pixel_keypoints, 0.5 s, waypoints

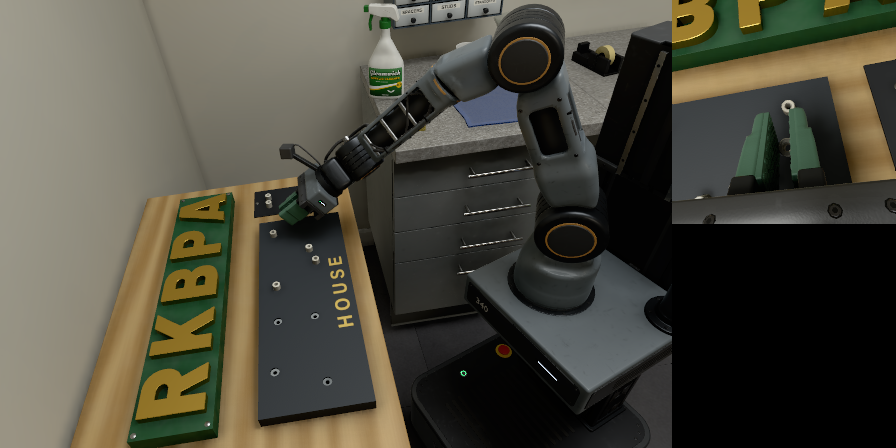R -95 -23 944, -74 55 38, -10 -65 75, 12. Base. Camera 1523, -9 -75 -65

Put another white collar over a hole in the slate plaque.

R524506367480585350476573341 B500500500
